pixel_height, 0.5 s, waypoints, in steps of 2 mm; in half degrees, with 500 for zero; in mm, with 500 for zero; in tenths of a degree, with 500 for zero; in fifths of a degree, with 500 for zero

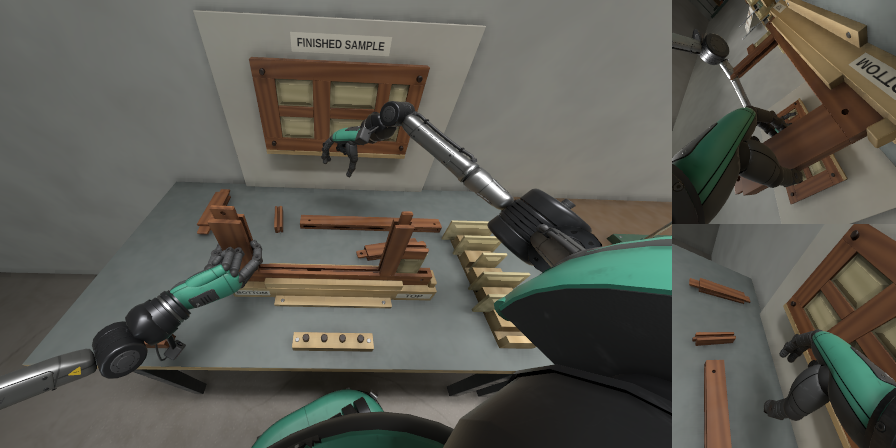R 20 352 576, -15 98 10, -79 -18 58, 66, tips 15 6 125, 23 87 125, 6 87 125, -10 40 66, -22 39 60. L -199 391 292, -2 3 100, -100 1 -2, 58, tips 15 -14 127, 25 -86 126, 3 -86 125, -10 -40 66, -21 -39 60. Base. Head -24 41. Camera 1326, 3 72 69, 100 -4 0

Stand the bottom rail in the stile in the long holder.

R337165486500500500501t500500500i500500500m500500500r500500500l500500500 L235250468501500499499t501499501i500501500m500501500r500500500l500500500 B500500500
